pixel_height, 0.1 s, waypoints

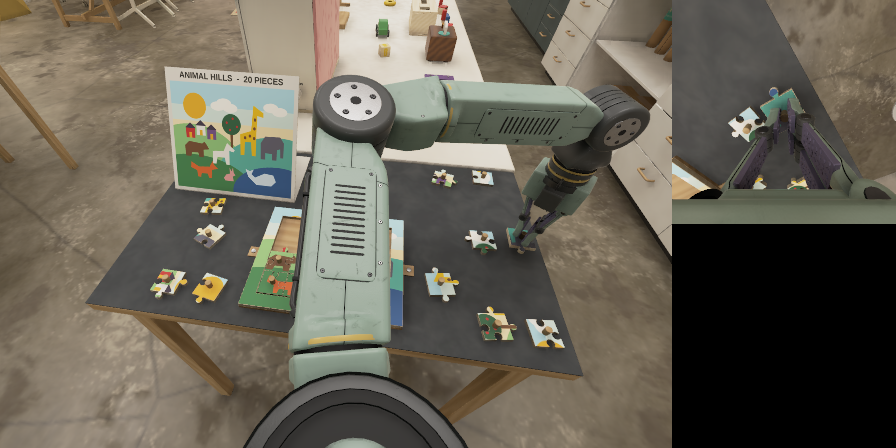R 375 479 397, 0 100 0, 74 0 -67, 8. Base. Camera 529, 0 75 66, 100 0 0

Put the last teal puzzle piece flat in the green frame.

R522227067500518501492 B500500500
